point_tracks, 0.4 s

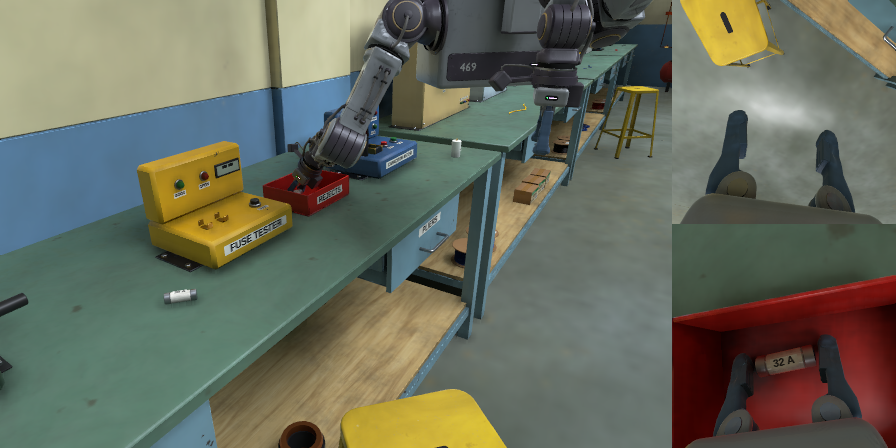R -122 -92 1326, -49 63 60, 49 -37 79, 67. L 348 -141 778, -1 91 42, 34 -39 86, 72. Base. Camera 1342, -2 -91 -41
0: (312.0, 161.7, 1.255)
1: (284.1, 196.1, 1.292)
2: (301.1, 186.6, 1.361)
10: (554.8, 65.8, 0.727)
11: (538.6, 134.0, 0.817)
12: (540.9, 146.8, 0.738)
base: (0.000, 0.000, 0.000)

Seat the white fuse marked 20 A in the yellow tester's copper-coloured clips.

0: (312.2, 158.9, 1.251)
1: (283.8, 193.7, 1.286)
2: (301.7, 183.9, 1.359)
